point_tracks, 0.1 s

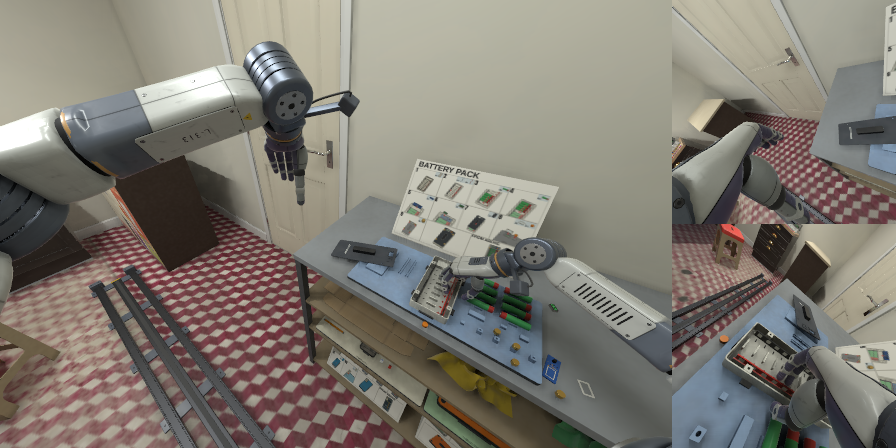R 337 191 629, 0 81 58, -80 -36 49, 31, tips 14 24 124, 24 70 126, 6 70 125, -10 40 66, -22 39 59. L -83 -82 490, 0 81 58, 23 57 -79, 96, tips 15 12 123, 21 -106 124, 4 -106 125, -13 -107 122, -28 -104 102. Base. Camera 560, 0 -81 -58
0: (470.5, 260.6, 0.559)
1: (465.0, 295.8, 0.616)
2: (445.9, 286.6, 0.641)
3: (0.014, 0.024, 0.124)
4: (0.024, 0.070, 0.126)
5: (0.006, 0.070, 0.125)
6: (-0.010, 0.040, 0.066)
7: (-0.022, 0.039, 0.059)
10: (290.6, 127.1, 0.420)
11: (299.6, 198.1, 0.444)
12: (294.7, 174.8, 0.536)
13: (0.015, 0.012, 0.123)
14: (0.021, -0.106, 0.124)
15: (0.004, -0.106, 0.125)
16: (-0.013, -0.107, 0.122)
17: (-0.028, -0.104, 0.102)
base: (0.000, 0.000, 0.000)

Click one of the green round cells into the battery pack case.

0: (472.5, 261.8, 0.557)
1: (466.8, 296.9, 0.614)
2: (447.7, 287.8, 0.639)
3: (0.015, 0.024, 0.124)
4: (0.024, 0.069, 0.126)
7: (-0.021, 0.039, 0.059)
10: (290.5, 127.1, 0.420)
11: (299.6, 198.1, 0.444)
12: (294.7, 174.8, 0.536)
